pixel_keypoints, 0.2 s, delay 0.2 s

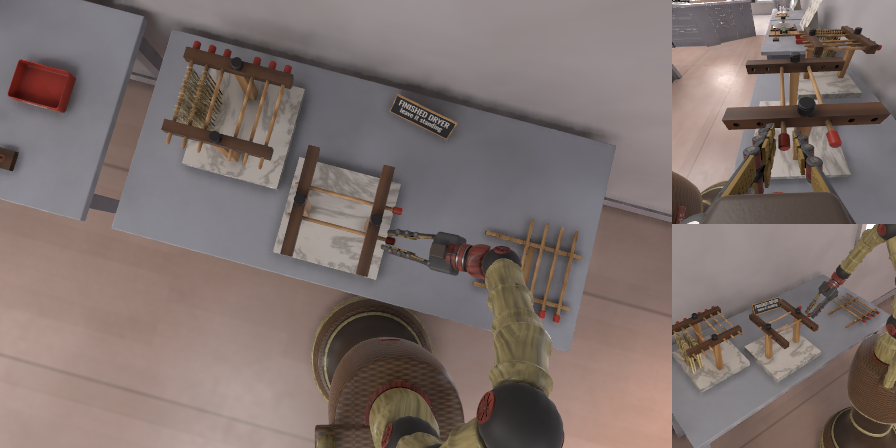R 147 44 1166, -76 -17 63, 26 -96 6, 28. Base. Camera 1412, 0 -7 -100

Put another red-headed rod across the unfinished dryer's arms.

R611545492566543493571515493 B500500500
